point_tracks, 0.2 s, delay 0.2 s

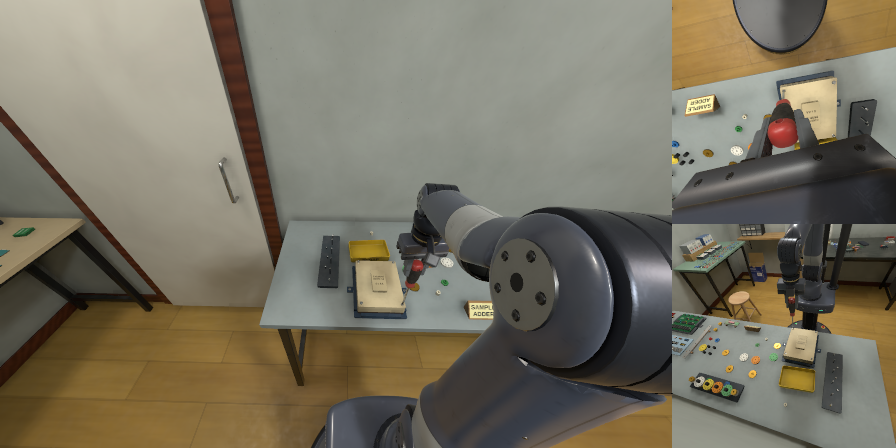R 210 124 601, 1 77 64, -100 6 -7, 31. Base. Camera 1505, 0 -77 -64
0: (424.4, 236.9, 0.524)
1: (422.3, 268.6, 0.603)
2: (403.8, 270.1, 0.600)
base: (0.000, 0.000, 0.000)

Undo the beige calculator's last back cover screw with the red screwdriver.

0: (424.2, 239.3, 0.526)
1: (418.0, 267.6, 0.613)
2: (407.6, 274.9, 0.595)
